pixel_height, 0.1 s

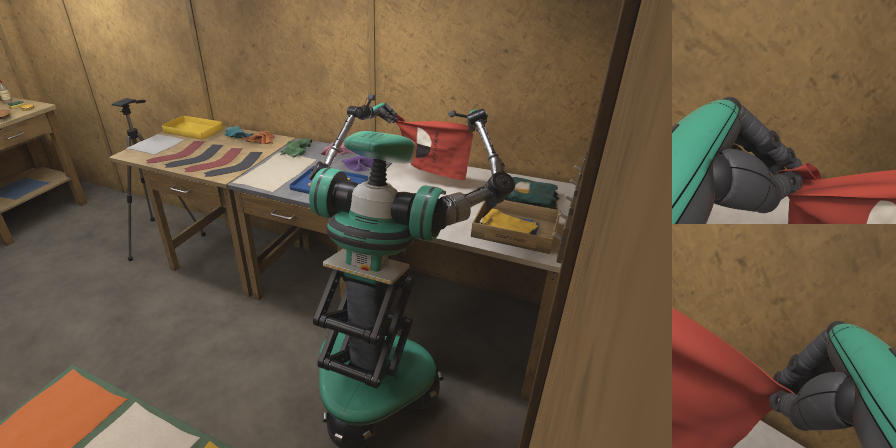R 561 838 2096, 5 88 48, 34 -47 82, 0, tips 14 44 124, 22 51 126, 3 47 125, -13 47 121, -27 49 109. L 242 831 2262, 83 56 -7, -26 28 -92, 0, tips 16 -38 125, 22 -50 126, 5 -48 125, -13 -47 121, -27 -49 109. Base. Camera 1164, -3 53 85, 100 5 0

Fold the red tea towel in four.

R471128326500500500501t504529485i497481491m501491495l500500500 L395117334500500500501t504468485i497519491m500507496l500500500
